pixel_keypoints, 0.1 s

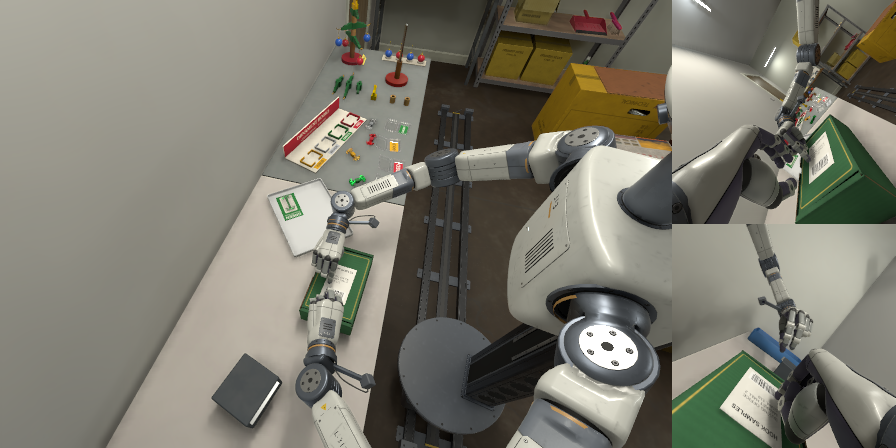R -19 158 892, -18 94 29, -19 25 -95, 0, tips 21 44 80, 18 46 124, 6 44 74, -10 40 66, -22 38 60. L -23 207 787, -17 -4 98, -27 96 -1, 20, tips 15 -29 124, 24 -64 125, 6 -65 126, -10 -40 66, -21 -39 59. Base. Camera 909, 2 -59 -81

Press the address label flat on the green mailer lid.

R501521520494576518493580519t500501500i500501500m500500500r500500501l500500500 L498646500488635500493608500t500500500i500500500m500500500r500500500l500500500 B500500500
